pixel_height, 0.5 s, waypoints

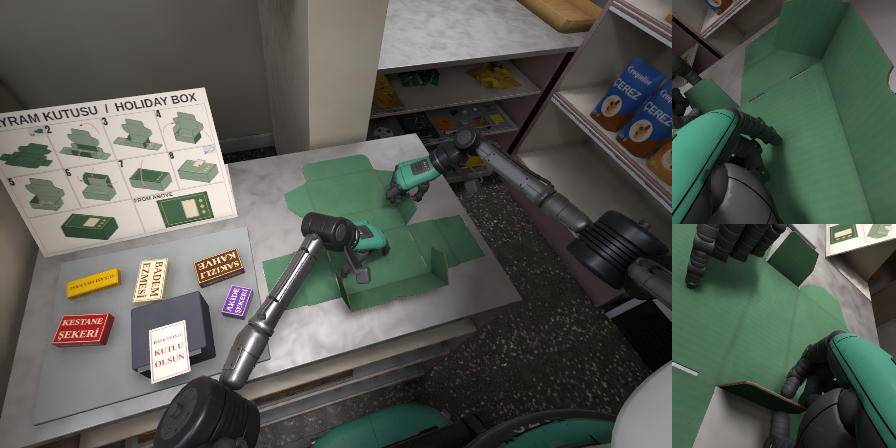R 204 668 553, -5 100 7, -99 -4 -14, 6, tips 17 30 107, 18 58 108, 6 43 74, -10 40 66, -21 39 60. L 107 683 384, 2 100 1, -86 2 -52, 71, tips 16 14 122, 16 -99 125, 6 -44 75, -10 -40 66, -22 -40 60. Base. Camera 696, 4 81 58, 100 -5 0

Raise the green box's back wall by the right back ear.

R400201026500500500494t500508500i501493499m500500500l500500500 L365265000500500499485t503493502i500508502m499500499r500500500l500500500 B500500500
